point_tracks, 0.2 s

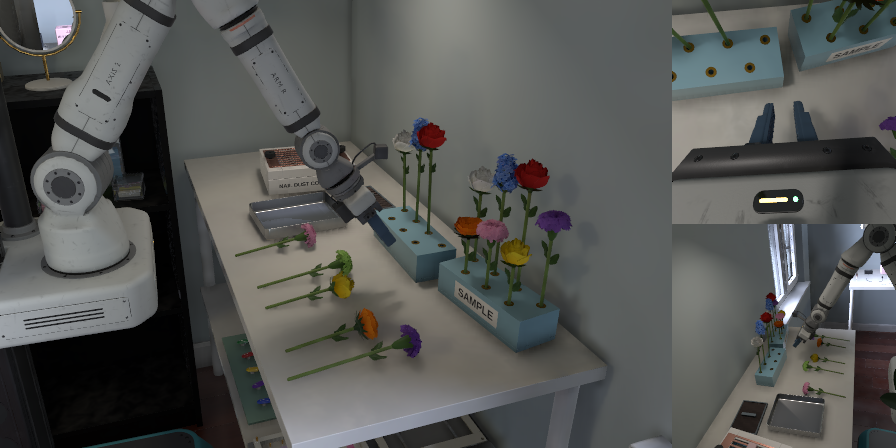R 94 22 1225, 57 71 41, 25 32 -91, 23. Camera 660, -1 -90 -43
0: (348.9, 188.5, 1.176)
1: (381.0, 231.0, 1.245)
2: (388.4, 238.8, 1.205)

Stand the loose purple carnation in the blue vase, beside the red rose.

0: (348.6, 189.6, 1.147)
1: (372.7, 240.1, 1.213)
2: (380.3, 247.7, 1.173)
